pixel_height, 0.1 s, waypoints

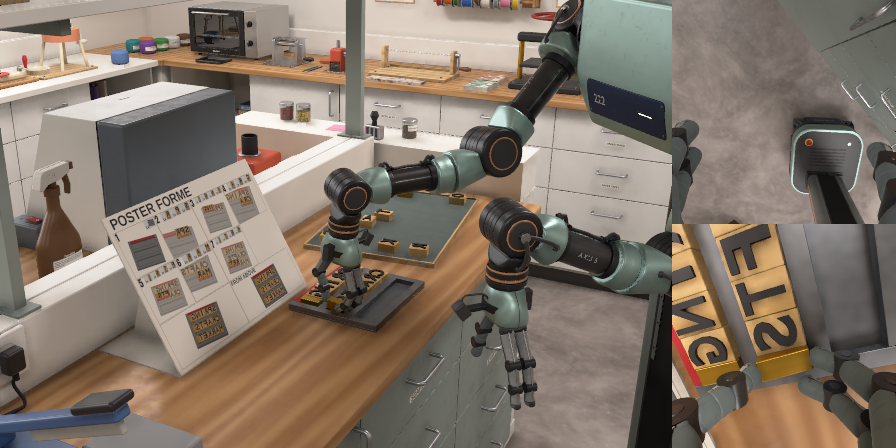R 0 722 1465, -9 99 8, 73 12 -67, 31, tips 0 -26 146, 12 27 147, -12 18 145. L 246 653 1082, 0 100 0, -29 0 96, 126, tips 0 75 145, 12 -74 147, -12 -74 147. Base. Camera 760, 0 36 93, 100 0 0

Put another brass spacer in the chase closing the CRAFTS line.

R334301033493500487484t500511497i500485496m500498499 L497370107500500500500 B500501500
